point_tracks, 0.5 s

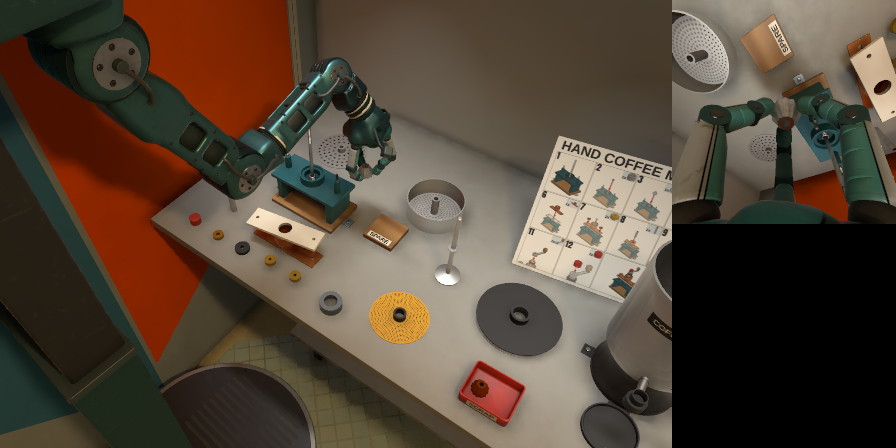R 66 -121 1218, 3 66 75, -99 -8 10, 29, tips 0 -21 152, 21 12 152, -20 11 152. Base. Camera 1774, -2 -66 -75
0: (366.1, 124.1, 1.128)
1: (376.4, 168.3, 1.216)
2: (354.2, 166.8, 1.221)
3: (0.000, -0.021, 0.152)
4: (0.021, 0.012, 0.152)
5: (-0.020, 0.011, 0.152)
base: (0.000, 0.000, 0.000)

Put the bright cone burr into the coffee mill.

0: (329.4, 78.0, 1.094)
1: (339.0, 126.9, 1.182)
2: (323.2, 125.9, 1.185)
3: (0.000, -0.012, 0.148)
4: (0.008, 0.006, 0.146)
5: (-0.009, 0.006, 0.147)
